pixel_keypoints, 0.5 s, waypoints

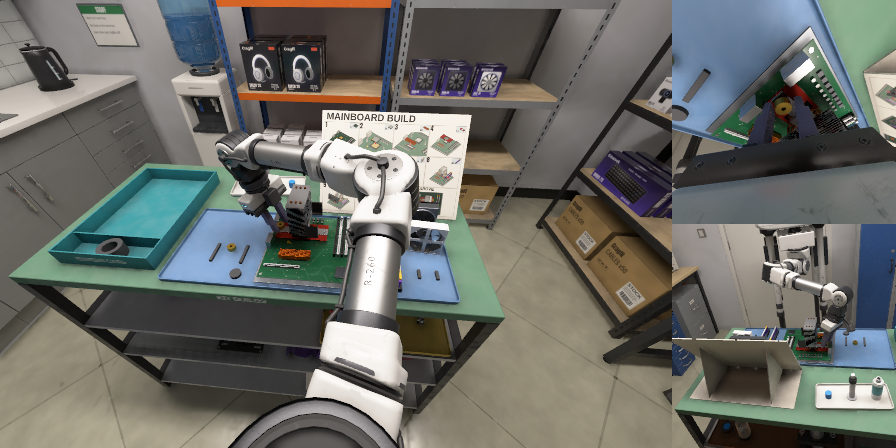R -153 -3 712, 29 72 63, 53 -67 52, 28. Base. Head -11 43. Camera 540, 0 -73 -68

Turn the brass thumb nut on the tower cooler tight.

R422444500446503492440491507 B500500500
